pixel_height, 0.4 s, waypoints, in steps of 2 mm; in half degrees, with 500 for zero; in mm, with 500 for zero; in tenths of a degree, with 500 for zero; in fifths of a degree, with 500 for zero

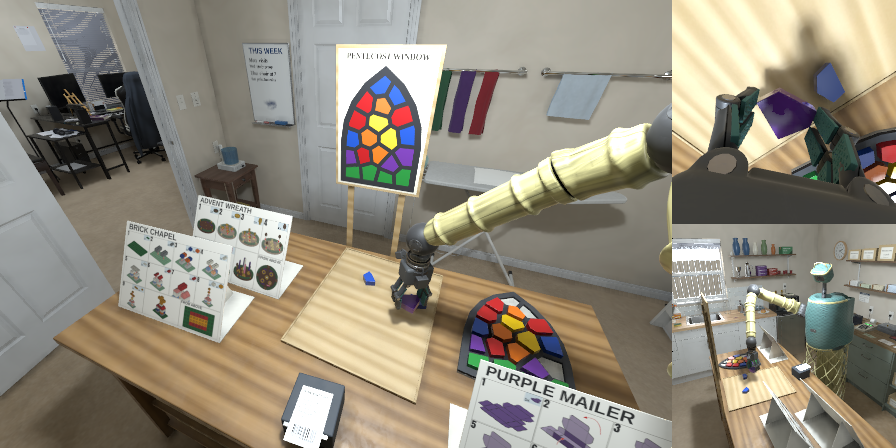R 227 664 584, -1 100 1, 99 1 17, 72. Base. Head 0 33. Camera 1627, 0 55 83, 100 0 0

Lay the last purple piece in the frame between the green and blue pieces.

R447310482500433499488 B500500500 E501500
